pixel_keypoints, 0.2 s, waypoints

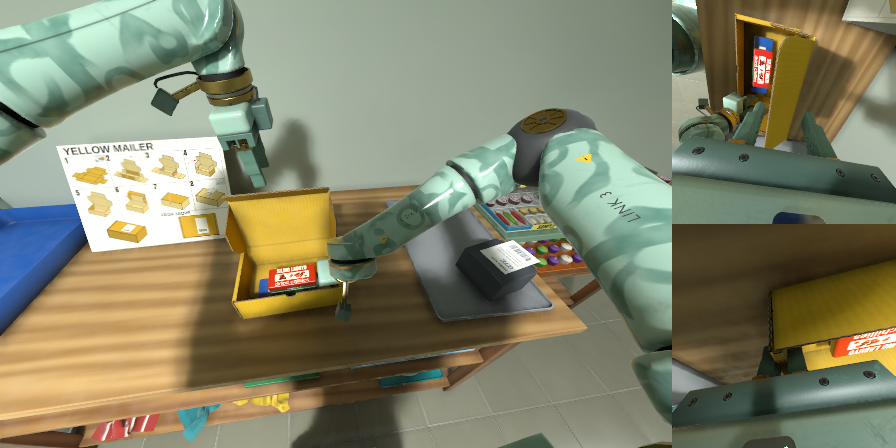R 11 135 558, -7 40 91, -99 11 -12, 9. L -137 -97 407, 7 67 74, -13 -73 67, 50. Base. Head -13 42. Camera 517, 0 -74 -68

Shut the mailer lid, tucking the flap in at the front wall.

R509563499507578498500581500 L402320641435402593434426604 B500500500
